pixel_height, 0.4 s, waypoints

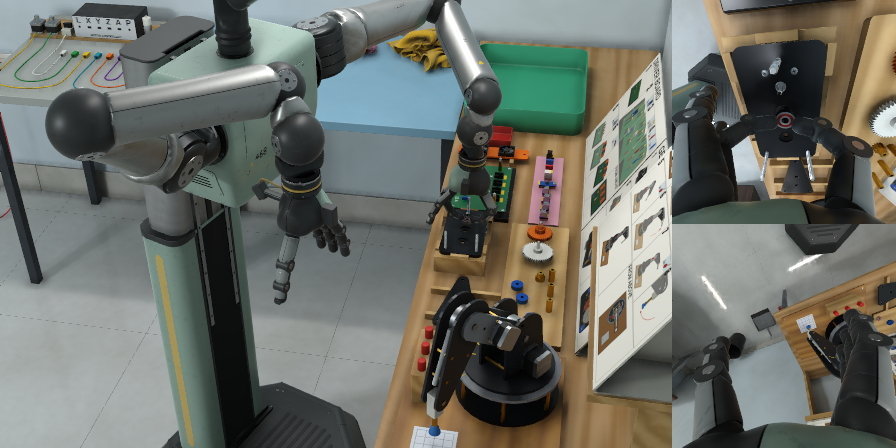R -82 956 1243, 0 100 -1, 54 0 84, 126, tips 0 -75 145, 23 74 147, 0 74 147, -23 74 147. L 242 1294 1839, -4 100 0, 93 4 -37, 14, tips 0 18 129, 23 -79 145, 0 -14 131, -23 -78 145. Camera 1353, -2 57 82, 100 4 0

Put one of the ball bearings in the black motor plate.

R307267397501500501500i500500500m500500500 L465223050500500500486t500486491i500500500m500523484r500500500
